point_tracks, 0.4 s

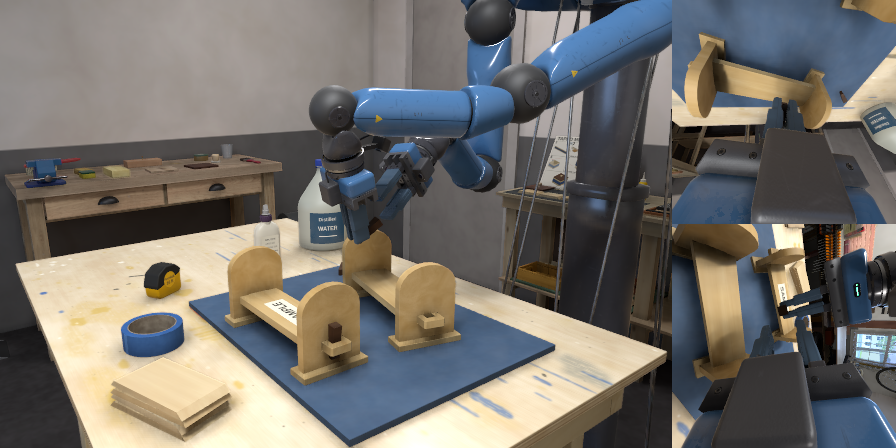R 87 -36 976, -53 69 -49, -47 -72 -51, 34. L 38 15 928, 19 84 50, -52 -35 78, 9. Base. Camera 412, -2 -97 -24
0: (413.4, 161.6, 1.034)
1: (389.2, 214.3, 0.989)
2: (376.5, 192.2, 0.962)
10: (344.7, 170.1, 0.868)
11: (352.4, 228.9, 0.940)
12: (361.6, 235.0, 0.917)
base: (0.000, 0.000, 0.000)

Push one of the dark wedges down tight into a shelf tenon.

0: (409.9, 158.8, 1.019)
1: (387.4, 215.2, 0.983)
2: (373.9, 194.5, 0.951)
10: (343.2, 170.0, 0.867)
11: (353.0, 229.6, 0.936)
12: (359.5, 233.8, 0.920)
